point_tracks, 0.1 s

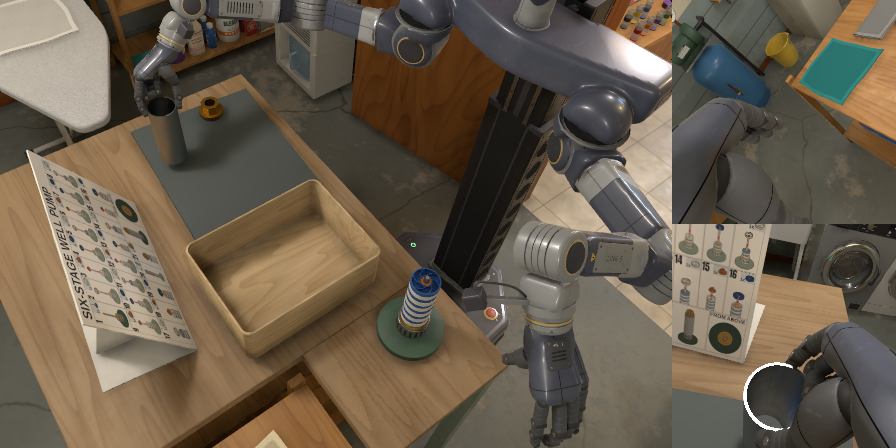R -396 -265 1308, 11 85 52, -93 28 -25, 38, tips 14 10 124, 14 84 126, 6 44 65, -9 41 57, -21 41 52. L 266 246 817, -4 58 82, -21 -80 56, 96, tips 15 12 123, 21 -106 124, 4 -106 125, -13 -107 122, -28 -104 102. Base. Camera 1126, 5 -58 -81
0: (145.6, 53.3, 1.246)
1: (173.5, 103.4, 1.315)
2: (147.6, 109.2, 1.301)
3: (0.014, 0.010, 0.124)
4: (0.014, 0.084, 0.126)
5: (0.006, 0.044, 0.065)
6: (-0.009, 0.041, 0.057)
7: (-0.021, 0.041, 0.052)
10: (552.1, 364.8, 0.720)
11: (507.3, 358.5, 0.850)
12: (539.3, 438.1, 0.785)
13: (0.015, 0.012, 0.123)
14: (0.021, -0.106, 0.124)
15: (0.004, -0.106, 0.125)
16: (-0.013, -0.107, 0.122)
17: (-0.028, -0.104, 0.102)
base: (0.000, 0.000, 0.000)

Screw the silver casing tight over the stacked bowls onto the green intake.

0: (153.4, 53.2, 1.222)
1: (178.6, 104.7, 1.290)
2: (158.9, 109.4, 1.278)
3: (0.016, 0.037, 0.120)
4: (0.017, 0.057, 0.121)
5: (0.006, 0.044, 0.063)
6: (-0.010, 0.041, 0.056)
7: (-0.021, 0.041, 0.051)
10: (552.2, 364.7, 0.720)
11: (507.3, 358.4, 0.850)
12: (539.3, 438.0, 0.785)
